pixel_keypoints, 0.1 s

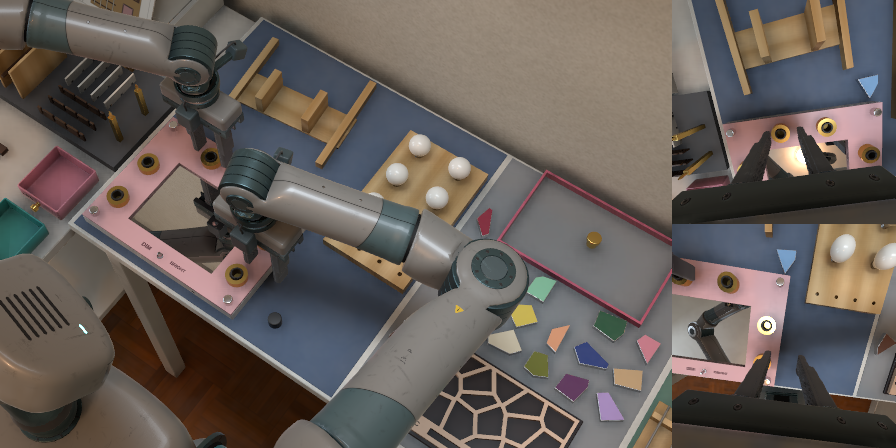R -111 63 1516, 2 47 88, 82 50 -28, 48. L -209 -125 1636, 1 47 88, 82 50 -28, 48. Base. Camera 2226, -2 -47 -88

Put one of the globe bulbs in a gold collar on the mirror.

R466503494451541494487574494 L393330483417405484385376484 B500500500
